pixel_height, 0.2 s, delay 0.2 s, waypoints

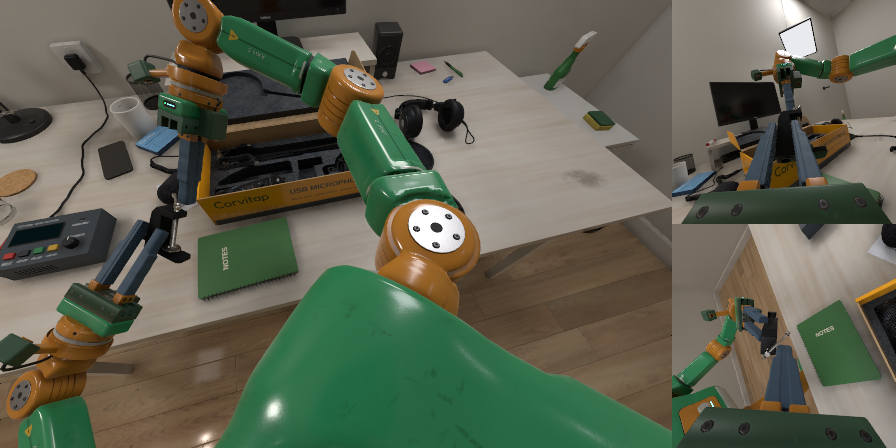R -231 300 241, -30 77 -57, 25 64 73, 0. L -277 315 183, 42 -31 85, 91 12 -41, 22. Camera 517, 0 85 53, 100 0 0

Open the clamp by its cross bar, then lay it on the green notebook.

R156199247501500501500 L148232202499501500479
